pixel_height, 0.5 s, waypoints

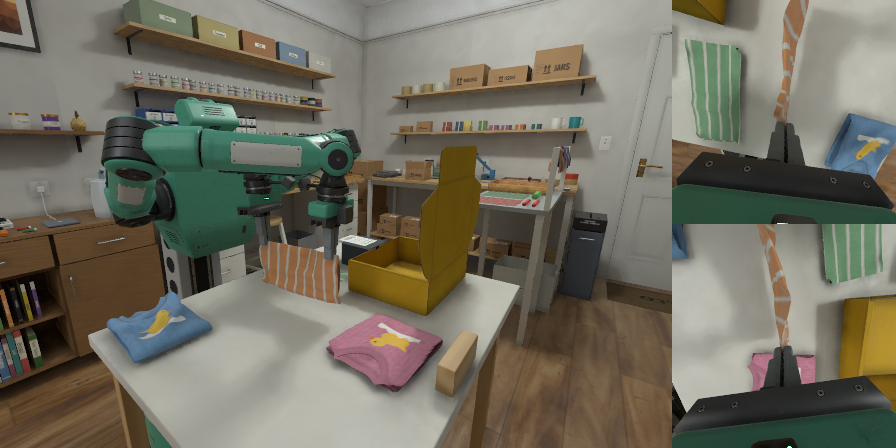R -13 237 665, -4 100 2, 55 1 84, 2. L -182 239 774, 8 99 -6, -56 -1 -83, 2. Base. Camera 401, 0 25 97, 100 0 0

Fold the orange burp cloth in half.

R344248157501500500498 L281235155501500500499 B500500500
